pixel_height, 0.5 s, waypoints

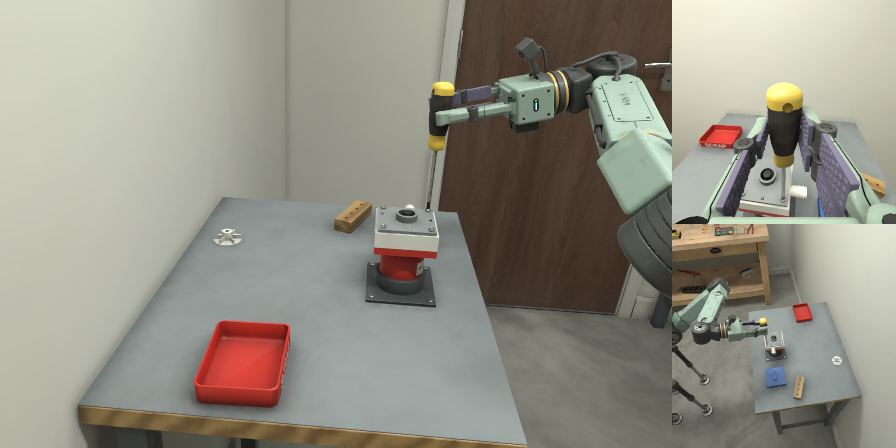R 171 192 803, -98 21 -5, -5 0 100, 32. Base. Camera 473, 2 43 90, 100 -4 0

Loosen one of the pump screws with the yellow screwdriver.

R443115277501470498468 B500500500
